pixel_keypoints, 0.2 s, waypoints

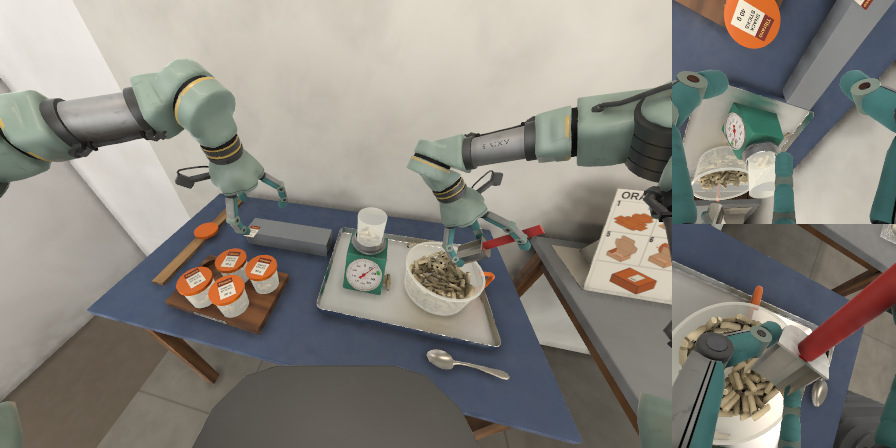R 336 41 515, 64 69 35, -28 63 -72, 89, tips 0 -11 147, 68 41 144, -54 42 145. L -178 -34 502, 5 57 82, -73 -54 42, 96, tips 0 56 147, 49 -28 147, -48 -28 147. Base. Head 0 40. Camera 1368, 0 -76 -65

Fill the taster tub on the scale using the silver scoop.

R638506550660542508661586542t500522486i498490502m505479502 L398414499406456502437498496t500500500i500500500m500500500 B500499500 E500500
